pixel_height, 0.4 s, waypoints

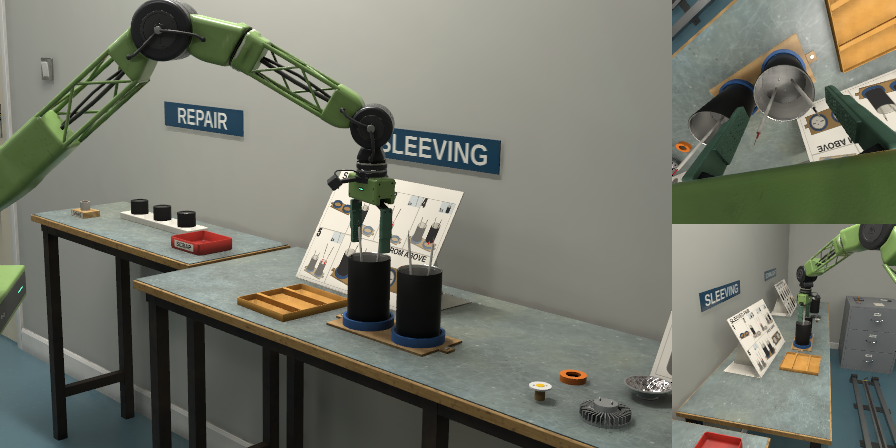R 77 443 1932, 0 100 0, -49 0 87, 104. Base. Camera 627, 0 21 98, 100 -1 0

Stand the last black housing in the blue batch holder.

R370205260500500500500 B500500500
